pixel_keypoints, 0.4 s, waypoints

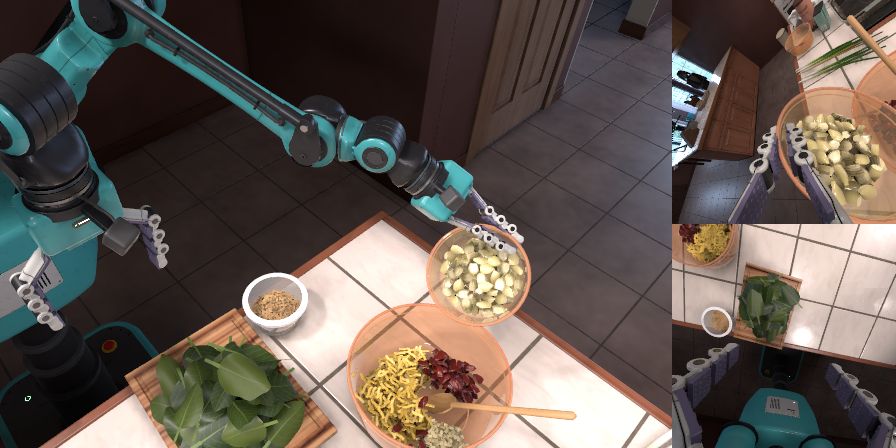R -263 78 639, -1 69 72, -73 49 -48, 116. L 270 25 864, 80 56 21, -56 82 -4, 8. Camera 1802, 1 -69 -72

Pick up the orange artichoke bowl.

R241491500326553500218648500 L583519433652560441659544429
